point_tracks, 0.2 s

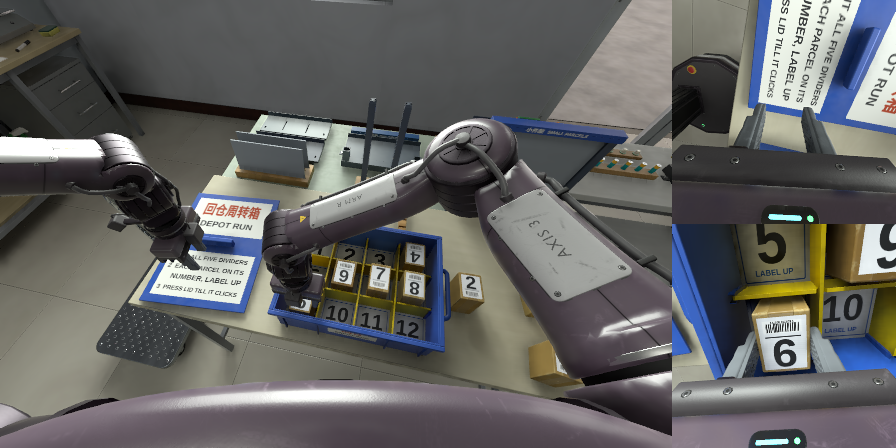R -83 189 669, 0 59 81, 98 16 -12, 53. L -323 75 624, 0 59 81, 0 -81 59, 40. Base. Head 0 54. Camera 1513, 0 -58 -81
0: (296.0, 278.5, 0.572)
1: (287.9, 295.7, 0.674)
2: (316.1, 301.4, 0.665)
10: (170.3, 225.6, 0.526)
11: (199.8, 244.4, 0.641)
12: (191.9, 267.1, 0.606)
base: (0.000, 0.000, 0.000)
head: (-0.001, 0.943)

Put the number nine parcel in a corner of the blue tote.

0: (296.0, 278.8, 0.573)
1: (285.0, 295.4, 0.675)
2: (318.9, 302.3, 0.665)
10: (170.4, 225.6, 0.527)
11: (199.8, 244.4, 0.641)
12: (191.9, 267.1, 0.606)
